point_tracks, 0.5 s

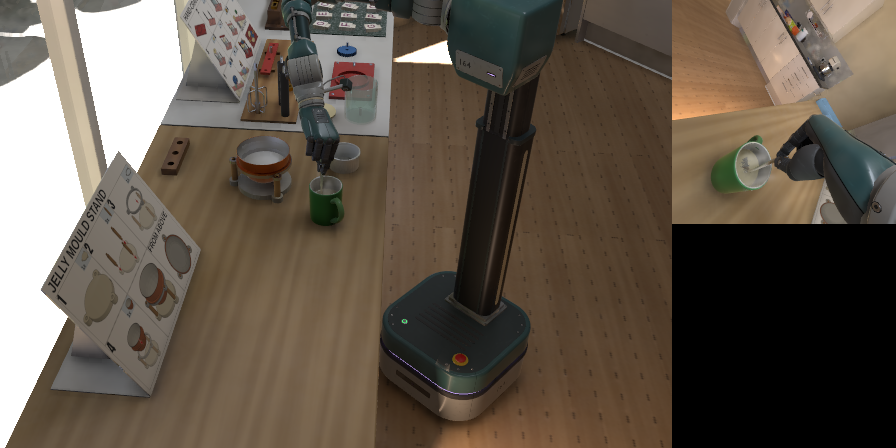R -32 -129 1779, -12 90 42, 46 43 -78, 0, tips 15 41 124, 16 53 126, 6 45 62, -10 43 56, -22 42 51. Base. Camera 1168, 2 -78 -63
0: (327.2, 116.8, 1.728)
1: (319.2, 165.1, 1.787)
2: (323.1, 168.4, 1.771)
3: (0.015, 0.041, 0.124)
4: (0.016, 0.053, 0.126)
5: (0.006, 0.045, 0.062)
6: (-0.010, 0.043, 0.056)
7: (-0.022, 0.042, 0.051)
base: (0.000, 0.000, 0.000)

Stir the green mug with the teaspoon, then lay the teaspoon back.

0: (331.9, 113.4, 1.737)
1: (323.7, 161.6, 1.796)
2: (327.7, 164.9, 1.780)
3: (0.019, 0.062, 0.116)
4: (0.021, 0.029, 0.115)
